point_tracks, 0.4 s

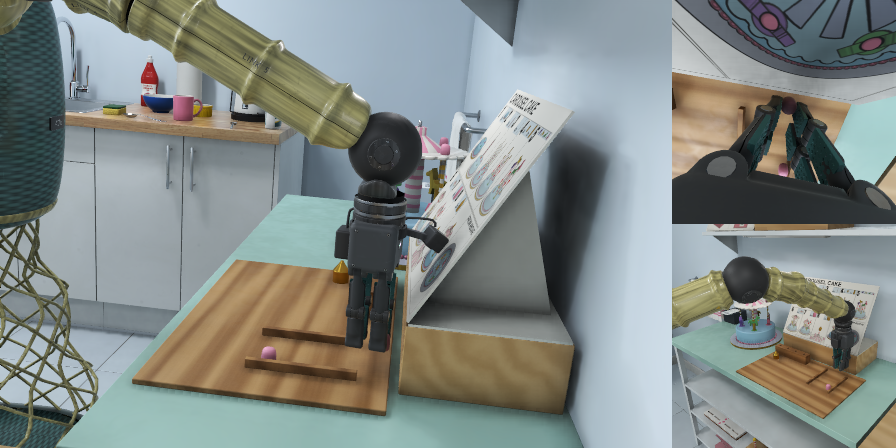R 41 135 867, -7 96 25, -23 23 -95, 18. Base. Camera 1244, 8 -96 -25
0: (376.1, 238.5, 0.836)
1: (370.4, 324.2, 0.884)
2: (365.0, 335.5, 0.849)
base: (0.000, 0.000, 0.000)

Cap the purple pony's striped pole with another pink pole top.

0: (377.2, 226.2, 0.832)
1: (370.0, 315.5, 0.872)
2: (367.1, 321.3, 0.853)
